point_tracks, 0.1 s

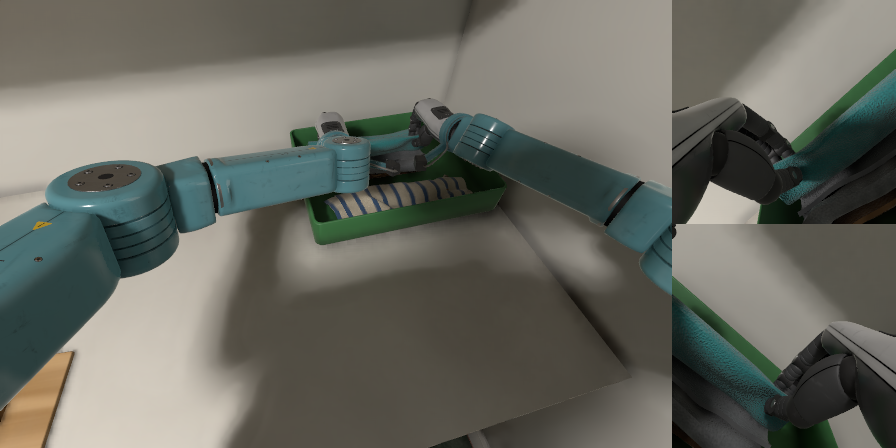R 168 -188 695, -11 17 98, -20 -97 15, 5, tips 13 35 125, 17 55 126, 4 57 126. L -13 -155 670, -11 18 98, 20 97 -15, 4, tips 16 -41 122, 21 -60 125, 4 -60 125. Base. Head 0 52. Camera 520, 0 -62 -78
0: (436.3, 106.0, 0.578)
1: (414.5, 141.0, 0.694)
2: (411.7, 130.0, 0.697)
3: (0.013, 0.035, 0.125)
4: (0.017, 0.055, 0.126)
5: (0.004, 0.057, 0.126)
10: (335.2, 120.0, 0.553)
11: (329.7, 153.8, 0.668)
12: (327.4, 142.8, 0.672)
13: (0.016, -0.041, 0.122)
14: (0.021, -0.060, 0.125)
15: (0.004, -0.060, 0.125)
base: (0.000, 0.000, 0.000)
head: (0.000, 0.901)

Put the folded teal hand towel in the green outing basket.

0: (436.8, 112.4, 0.582)
1: (414.7, 145.5, 0.697)
2: (412.5, 136.7, 0.700)
3: (0.018, 0.063, 0.113)
4: (0.020, 0.036, 0.118)
5: (0.005, 0.046, 0.121)
10: (335.6, 126.6, 0.556)
11: (330.3, 158.5, 0.672)
12: (328.4, 149.5, 0.675)
13: (0.018, -0.059, 0.114)
14: (0.020, -0.045, 0.119)
15: (0.004, -0.053, 0.121)
